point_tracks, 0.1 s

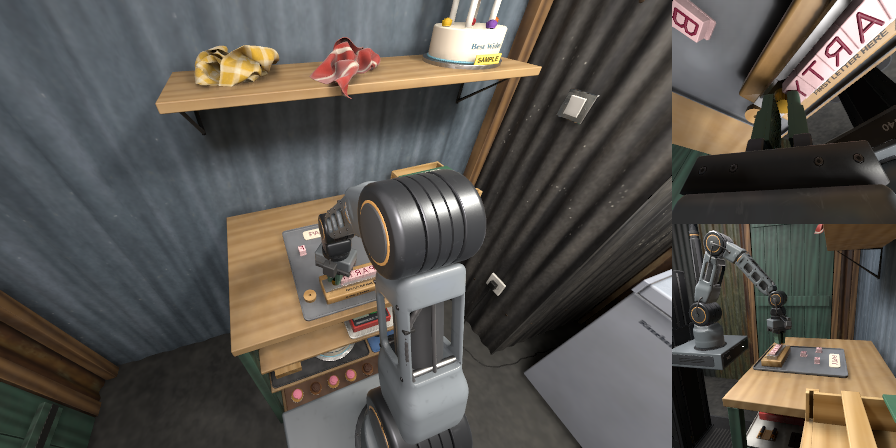R 0 143 720, -1 73 68, 92 28 -29, 12. Base. Camera 1523, 0 -74 -67
0: (335.1, 245.5, 0.638)
1: (329.7, 272.9, 0.724)
2: (340.1, 276.7, 0.715)
base: (0.000, 0.000, 0.000)

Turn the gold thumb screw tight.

0: (334.7, 246.4, 0.640)
1: (331.2, 271.8, 0.731)
2: (338.1, 279.3, 0.713)
